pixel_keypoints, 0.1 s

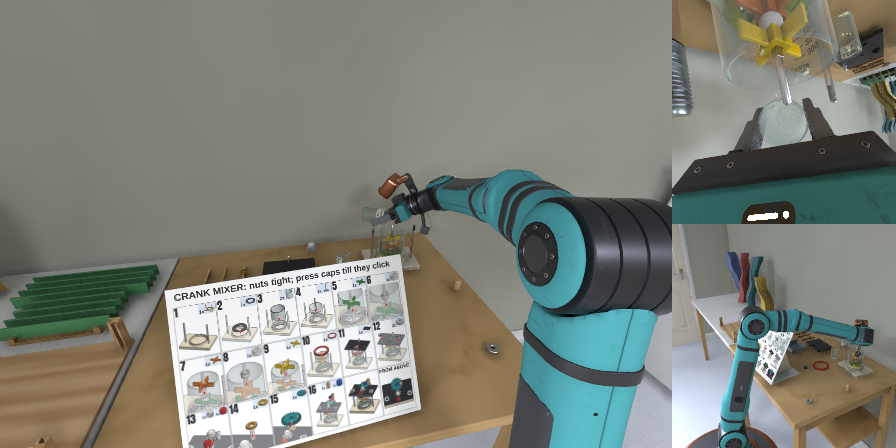R 139 -18 987, -74 31 60, -47 41 -79, 51. Base. Camera 1393, -1 -88 -47

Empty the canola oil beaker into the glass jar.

R562455502544486501537498510 B500500500
